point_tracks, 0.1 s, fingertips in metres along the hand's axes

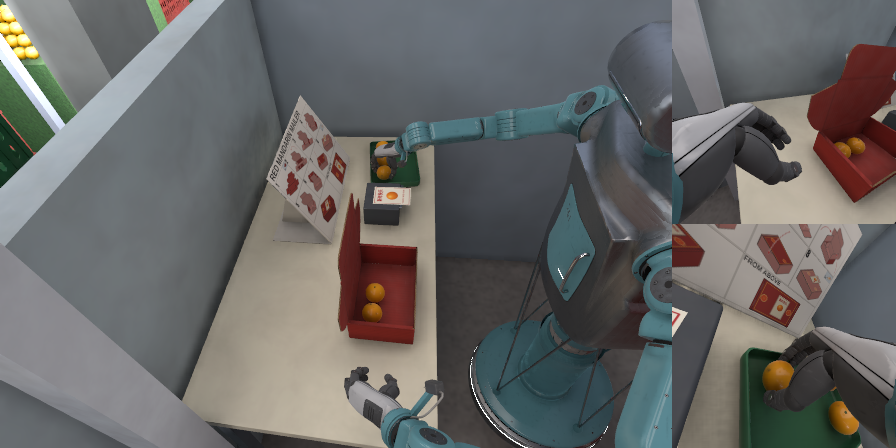R 167 -181 1385, 5 63 77, -77 -47 43, 45, tips 15 16 124, 22 76 126, 4 77 125. L 79 301 784, 24 -5 97, 97 11 -23, 31, tips 15 -24 124, 21 -70 125, 5 -70 125. Base. Camera 952, -10 -67 -74
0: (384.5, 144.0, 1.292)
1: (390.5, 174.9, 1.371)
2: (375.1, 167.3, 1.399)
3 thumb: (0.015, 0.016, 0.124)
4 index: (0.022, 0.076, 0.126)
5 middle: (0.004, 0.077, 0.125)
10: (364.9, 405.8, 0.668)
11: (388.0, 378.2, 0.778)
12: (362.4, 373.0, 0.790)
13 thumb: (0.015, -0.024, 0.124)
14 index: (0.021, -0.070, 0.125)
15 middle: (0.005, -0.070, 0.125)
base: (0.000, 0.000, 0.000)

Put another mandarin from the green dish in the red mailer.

0: (384.5, 141.7, 1.285)
1: (388.6, 172.0, 1.368)
2: (376.9, 166.2, 1.389)
3 thumb: (0.016, 0.030, 0.122)
4 index: (0.020, 0.065, 0.123)
5 middle: (0.004, 0.070, 0.124)
10: (364.9, 405.8, 0.668)
11: (387.9, 378.1, 0.778)
12: (362.4, 373.0, 0.790)
